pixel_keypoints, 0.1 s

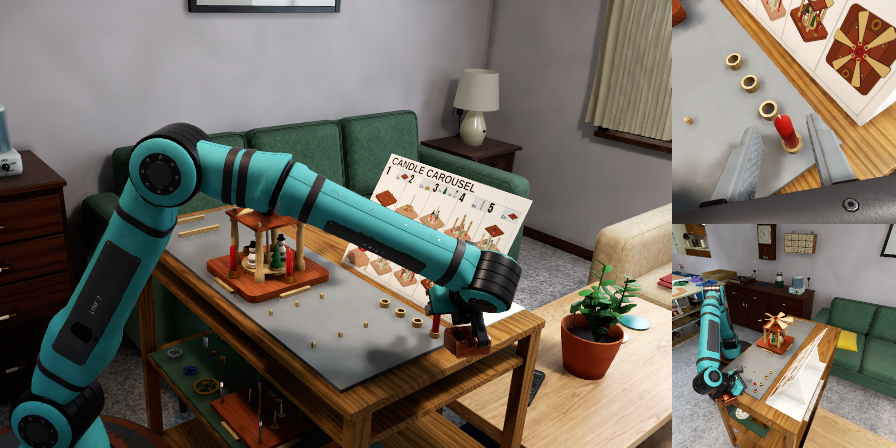R 205 165 1230, -20 32 92, 97 -5 23, 38. Base. Camera 675, 4 -93 -36

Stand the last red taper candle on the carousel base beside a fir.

R624608514 B500500500
